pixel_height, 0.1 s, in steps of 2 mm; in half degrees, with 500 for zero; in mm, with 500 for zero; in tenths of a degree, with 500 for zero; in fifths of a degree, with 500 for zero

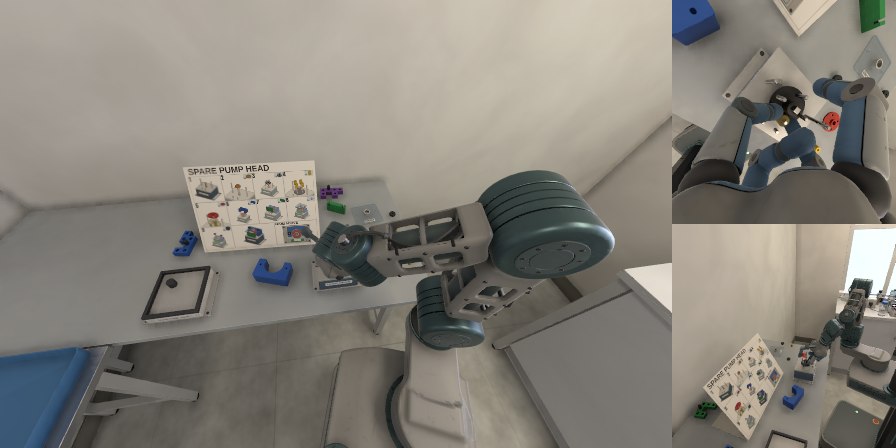R 4 579 356, 1 91 42, 99 -6 11, 10, tips 0 -15 157, 62 0 158, 0 14 158, 24 0 98. Base. Head 12 49. Camera 1544, 0 75 66, 100 0 0

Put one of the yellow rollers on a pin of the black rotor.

R336261482500500500510t500492499i500500500m500505500r500500500 B500500500
